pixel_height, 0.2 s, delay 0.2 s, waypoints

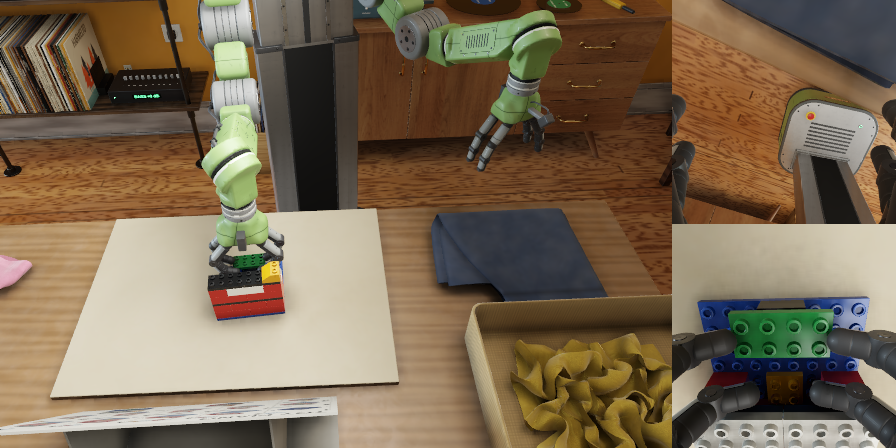R -188 778 663, -2 100 -2, 99 3 11, 54, tips 18 -36 134, 18 34 132, -18 24 129, -18 -24 129. L 344 681 895, 0 100 0, -91 0 -42, 126, tips 18 74 147, 18 -74 147, -18 -74 147, -18 74 147. Base. Camera 824, -2 71 71, 100 2 0

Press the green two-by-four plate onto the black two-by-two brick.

R250271030498500499486t500507498i500490497m500500500r500500500 L504150143500501499500 B500500500
